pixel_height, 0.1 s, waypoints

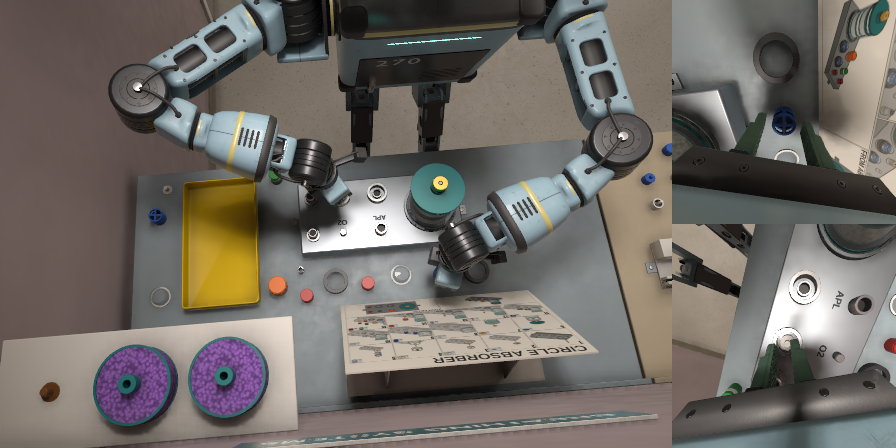R -23 1043 417, 21 97 13, 56 -1 -83, 19. L 211 1093 242, 1 100 0, -27 1 -96, 49. Base. Camera 1133, -2 95 31, 100 2 0

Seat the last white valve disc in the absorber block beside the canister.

R312188093499511502503 L441270029500500500500 B500500500
